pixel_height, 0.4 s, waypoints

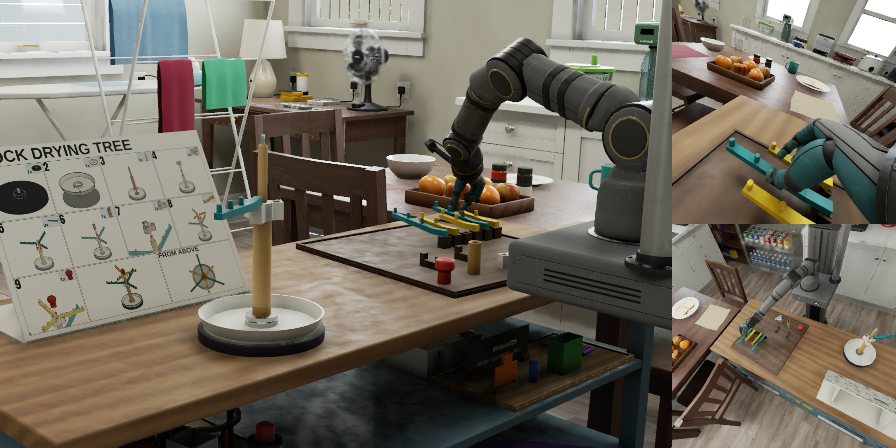R 277 428 2173, -29 89 34, 77 0 64, 10, tips 13 24 105, 13 56 106, 6 36 63. Base. Camera 495, 0 21 98, 100 -2 0

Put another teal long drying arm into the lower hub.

R457213049501500500498t500501500i500498500m499500500 B500500500
